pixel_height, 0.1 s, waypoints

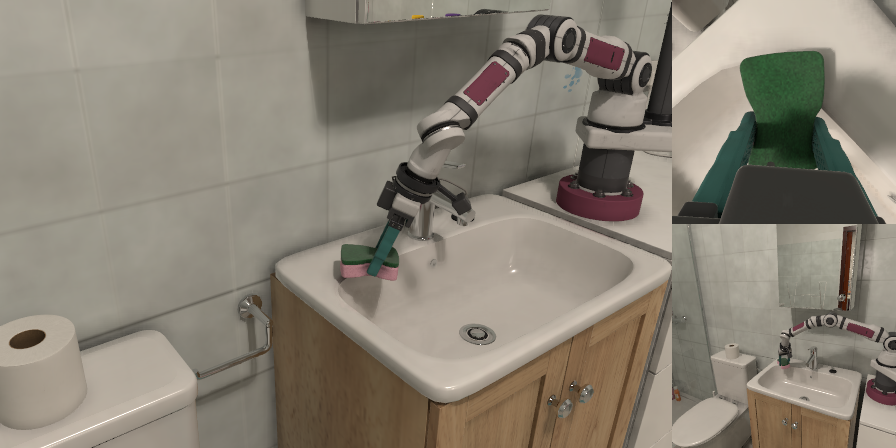R 72 466 877, -35 93 10, 21 -3 98, 45. Camera 638, 0 42 91, 100 -1 0

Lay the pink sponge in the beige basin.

R404267163500518499498
